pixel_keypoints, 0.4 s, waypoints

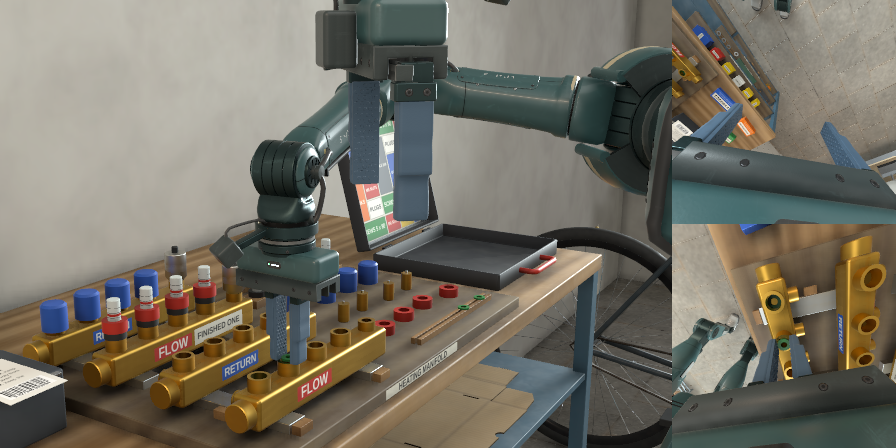R -54 143 1040, 0 97 24, -84 -13 53, 17. L 33 -28 617, 0 97 24, 20 23 -95, 110. Base. Camera 480, 0 -97 -24

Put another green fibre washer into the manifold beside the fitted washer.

R450534500470693496434679504 B500500500
